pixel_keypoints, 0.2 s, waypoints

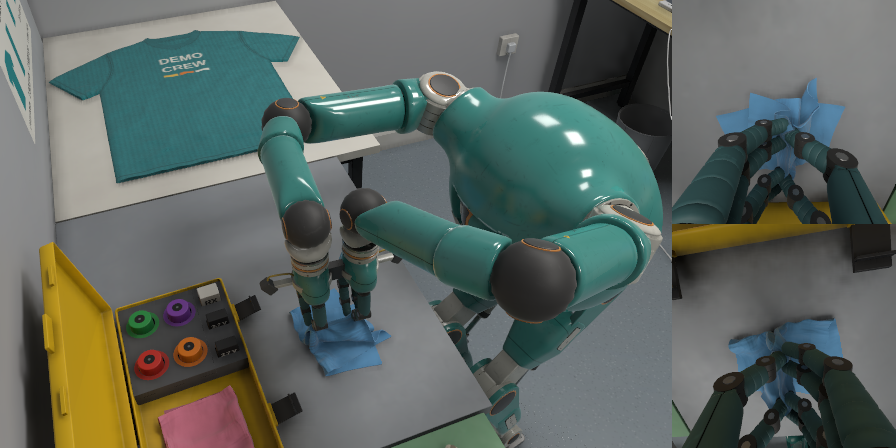R -36 168 1046, 3 72 70, -31 -66 69, 0, tips 0 -6 146, 12 6 147, -12 4 148. L 33 152 1063, -4 73 68, 32 66 -68, 0, tips 0 9 146, 12 -2 146, -12 -4 148. Base. Camera 1689, 0 -72 -70

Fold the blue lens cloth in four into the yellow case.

R474581505t500521488i500485492m500482490 L521563505518637504514625504t500480489i500513494m500517491 B500500500
